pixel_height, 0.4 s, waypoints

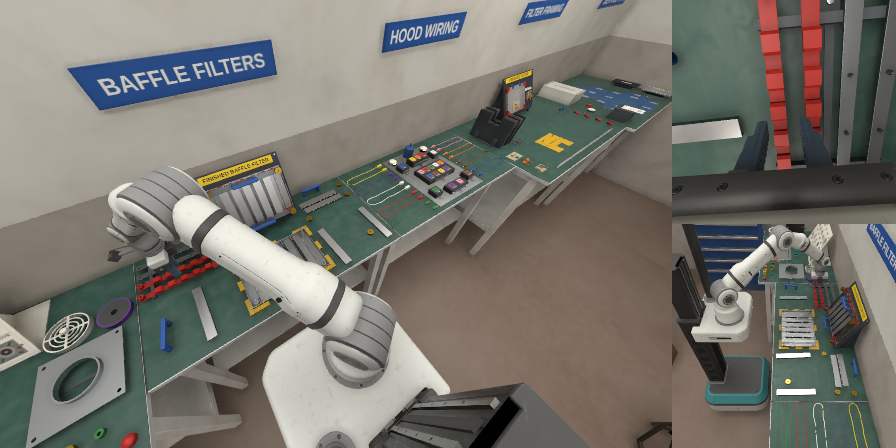R -554 692 377, 0 100 -1, -55 1 83, 32. Base. Camera 769, 0 77 64, 100 0 0

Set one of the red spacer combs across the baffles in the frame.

R183276027500500500500
